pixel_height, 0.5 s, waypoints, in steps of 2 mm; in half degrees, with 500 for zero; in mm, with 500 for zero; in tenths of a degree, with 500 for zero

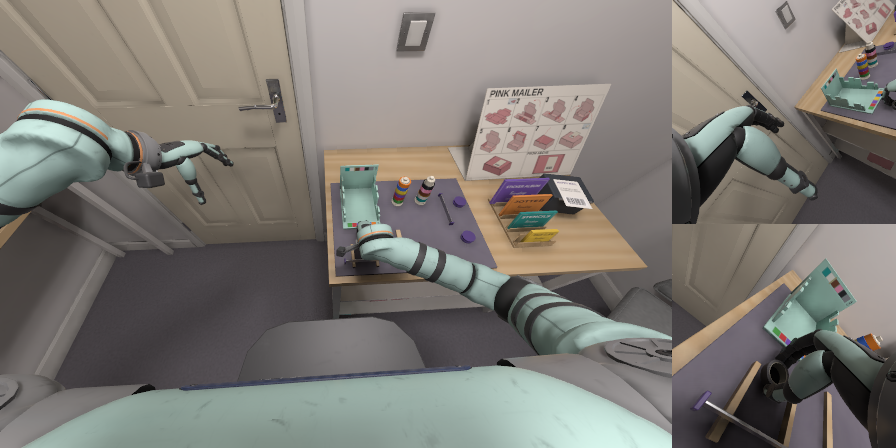R 80 608 322, 0 100 -1, 4 1 100, 33, tips 13 16 105, 20 61 106, 5 61 106. L -243 336 318, 19 98 4, -30 10 -95, 81, tips 13 10 103, 18 -89 104, 3 -90 105. Base. Camera 1434, 0 84 54, 100 0 0

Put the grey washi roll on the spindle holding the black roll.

R374228431500500500483t501512498i499494498m500495498 L214179549 B500500500
